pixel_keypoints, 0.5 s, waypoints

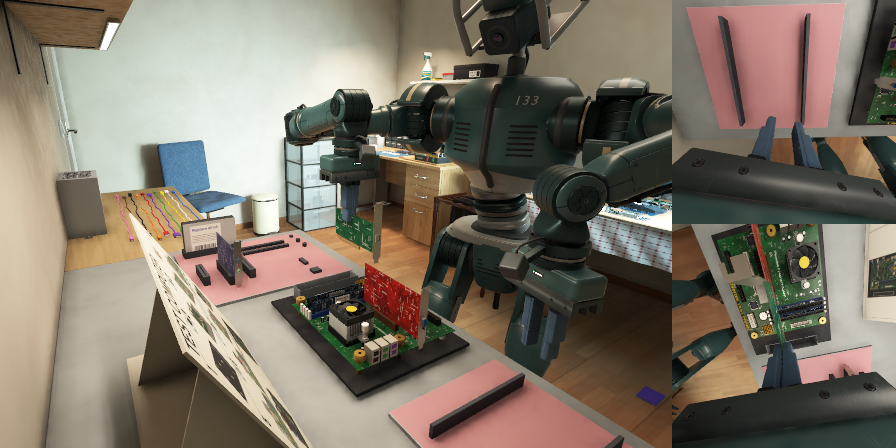R 27 -18 779, -1 95 31, -85 16 -50, 0. L 277 161 527, 0 95 31, -29 -29 91, 24. Base. Camera 443, 1 -95 -31

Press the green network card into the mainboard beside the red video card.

R565412410564508414559510417 L716553500689661500714689500 B500500500
